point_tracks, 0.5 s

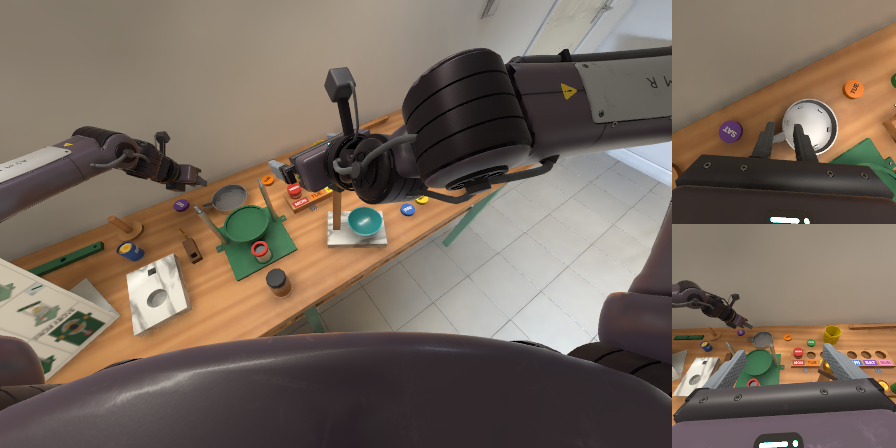R -54 -125 395, -53 -33 78, 80 -50 33, 110. L -446 -133 724, 1 6 100, 100 2 -1, 27. Base. Camera 656, 0 -54 -84
0: (342.3, 159.7, 0.301)
1: (271.7, 167.5, 0.374)
2: (334.0, 138.0, 0.416)
10: (169.0, 171.3, 0.604)
11: (204.0, 182.0, 0.723)
12: (189.6, 181.8, 0.724)
base: (0.000, 0.000, 0.000)

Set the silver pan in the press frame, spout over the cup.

0: (342.1, 159.7, 0.301)
1: (271.6, 167.5, 0.374)
2: (333.9, 137.9, 0.416)
10: (178.7, 183.4, 0.642)
11: (210.4, 191.7, 0.762)
12: (196.7, 191.4, 0.763)
